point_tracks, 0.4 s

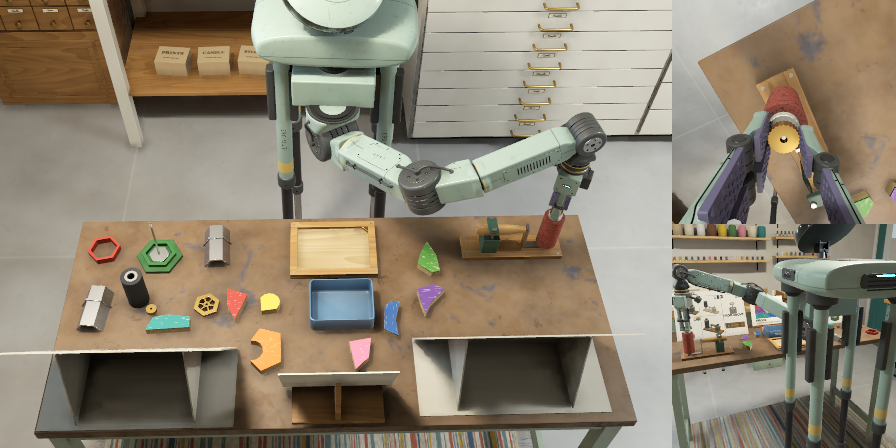R 528 -40 1811, -1 62 78, -40 72 -57, 26. Base. Camera 1551, 1 -62 -78
0: (569.7, 172.4, 1.717)
1: (559.1, 199.6, 1.824)
2: (554.7, 213.2, 1.798)
base: (0.000, 0.000, 0.000)

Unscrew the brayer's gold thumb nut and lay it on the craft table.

0: (570.0, 172.4, 1.716)
1: (555.7, 196.7, 1.829)
2: (558.8, 216.3, 1.791)
